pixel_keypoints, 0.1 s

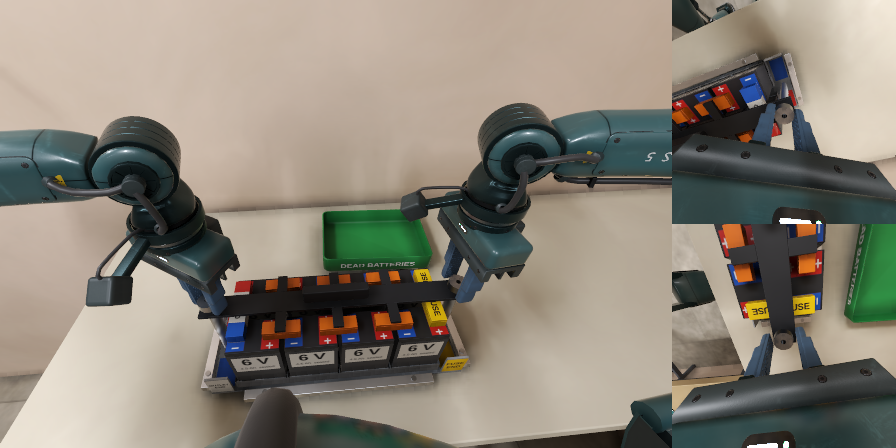R 171 81 422, 0 75 66, -19 -65 74, 33. L -170 100 401, 0 74 67, -89 -30 33, 25. Base. Head -10 42. Camera 486, 0 -74 -67

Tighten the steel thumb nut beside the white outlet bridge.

R648487495630610491611561500 L340514500367605491376617506 B500500500
